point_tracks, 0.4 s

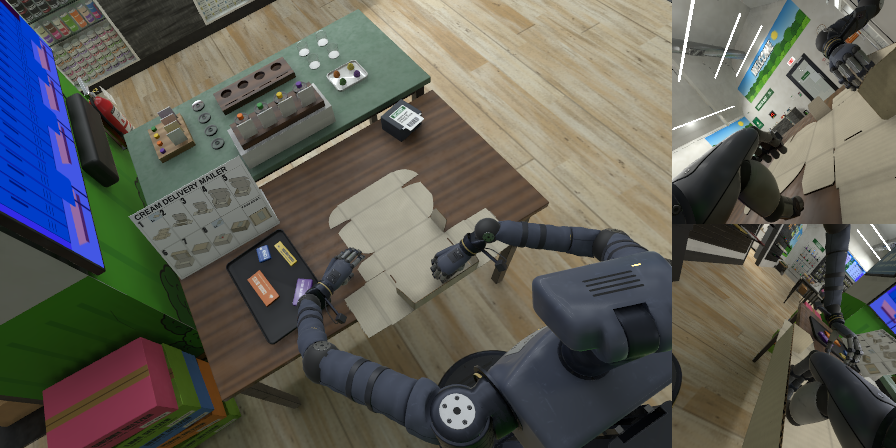R 351 170 1317, 2 52 86, -90 38 -20, 3, tips 15 38 125, 21 56 125, 4 56 126, -13 56 122, -28 58 110. L 67 140 1372, 49 -16 86, -40 83 38, 63, tips 15 -8 124, 21 -86 125, 4 -86 125, -13 -87 122, -27 -89 109. Base. Camera 2111, -19 -47 -86
0: (453.1, 259.8, 1.214)
1: (447.7, 274.8, 1.320)
2: (441.7, 277.7, 1.315)
3: (0.015, 0.038, 0.125)
4: (0.021, 0.056, 0.125)
5: (0.004, 0.056, 0.126)
6: (-0.013, 0.056, 0.122)
7: (-0.028, 0.058, 0.110)
10: (337.6, 274.5, 1.269)
11: (349.9, 274.9, 1.388)
12: (360.4, 255.0, 1.356)
13: (0.015, -0.008, 0.124)
14: (0.021, -0.086, 0.125)
15: (0.004, -0.086, 0.125)
16: (-0.013, -0.087, 0.122)
17: (-0.027, -0.089, 0.109)
base: (0.000, 0.000, 0.000)

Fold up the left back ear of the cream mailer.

0: (455.1, 264.1, 1.224)
1: (447.8, 276.4, 1.333)
2: (441.9, 279.3, 1.329)
3: (0.015, 0.037, 0.125)
10: (338.0, 274.9, 1.272)
11: (350.2, 275.3, 1.390)
12: (360.8, 255.4, 1.359)
13: (0.015, -0.007, 0.124)
16: (-0.013, -0.086, 0.122)
base: (0.000, 0.000, 0.001)
